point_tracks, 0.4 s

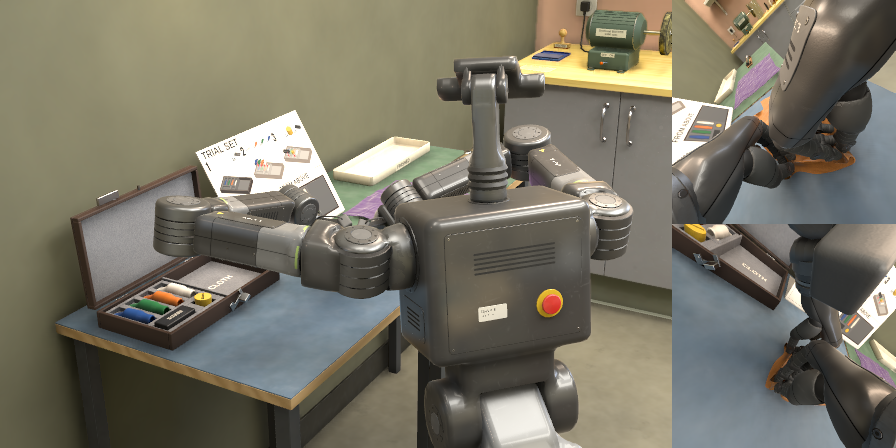R 51 117 1948, 3 92 38, -73 -24 64, 0, tips 15 42 125, 21 53 126, 4 49 125, -13 47 122, -28 49 109. L -1 101 2008, 6 90 43, -52 40 -76, 0, tips 14 -36 124, 24 -48 124, 6 -47 124, -10 -40 64, -21 -39 57. Base. Camera 862, -2 -93 -37
0: (358.2, 226.2, 1.902)
1: (362.7, 280.4, 1.941)
2: (355.7, 277.7, 1.954)
3: (0.015, 0.042, 0.125)
4: (0.021, 0.053, 0.126)
5: (0.004, 0.049, 0.125)
6: (-0.013, 0.047, 0.122)
7: (-0.028, 0.049, 0.109)
10: (331.0, 219.6, 1.956)
11: (332.0, 271.8, 2.000)
12: (336.8, 267.8, 2.015)
13: (0.014, -0.036, 0.124)
14: (0.024, -0.048, 0.124)
15: (0.006, -0.047, 0.124)
16: (-0.010, -0.040, 0.064)
17: (-0.021, -0.039, 0.057)
base: (0.000, 0.000, 0.000)

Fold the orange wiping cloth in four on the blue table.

0: (360.5, 214.9, 1.902)
1: (365.1, 269.4, 1.941)
2: (358.0, 266.8, 1.954)
3: (0.021, 0.084, 0.100)
4: (0.019, 0.027, 0.113)
5: (0.005, 0.039, 0.119)
6: (-0.013, 0.048, 0.122)
10: (332.1, 209.5, 1.954)
11: (333.1, 261.9, 1.998)
12: (337.9, 258.0, 2.013)
13: (0.021, -0.078, 0.101)
14: (0.017, -0.029, 0.115)
15: (0.003, -0.029, 0.112)
16: (-0.010, -0.040, 0.059)
17: (-0.020, -0.040, 0.054)
